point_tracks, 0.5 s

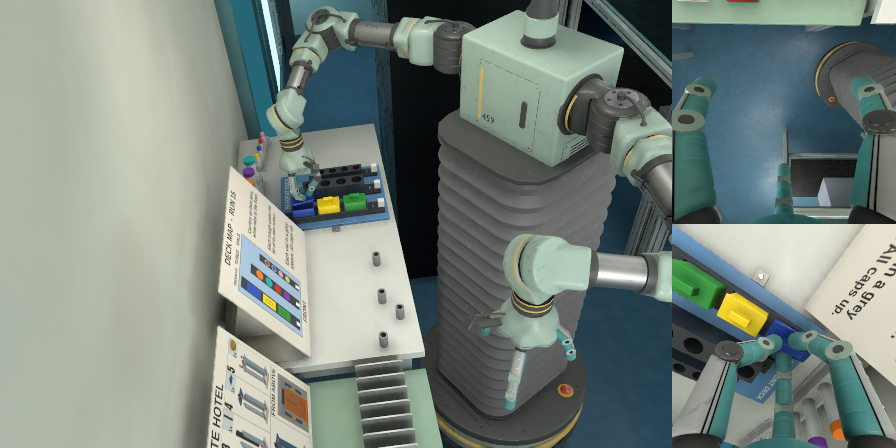R -87 -85 1620, 17 78 60, -98 22 0, 9, tips 0 -11 145, 12 7 146, -11 6 146. L 309 228 988, 11 73 67, -57 -51 64, 142, tips 0 82 147, 71 -41 147, -71 -41 147. Base. Camera 1136, -11 -73 -67
0: (294.1, 154.8, 1.548)
1: (308.5, 190.9, 1.620)
2: (298.2, 193.2, 1.620)
3: (0.000, -0.011, 0.145)
4: (0.012, 0.007, 0.146)
5: (-0.011, 0.006, 0.146)
10: (528.2, 314.5, 0.907)
11: (484.5, 329.1, 1.040)
12: (559.8, 393.1, 0.935)
13: (0.000, 0.082, 0.147)
14: (0.071, -0.041, 0.147)
15: (-0.071, -0.041, 0.147)
base: (0.000, 0.000, 0.000)

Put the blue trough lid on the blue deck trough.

0: (294.4, 156.4, 1.575)
1: (306.8, 192.6, 1.646)
2: (299.7, 193.8, 1.646)
3: (0.000, -0.008, 0.144)
4: (0.002, 0.005, 0.142)
5: (-0.001, 0.003, 0.141)
10: (528.0, 314.9, 0.906)
11: (484.3, 329.4, 1.039)
12: (559.6, 393.4, 0.935)
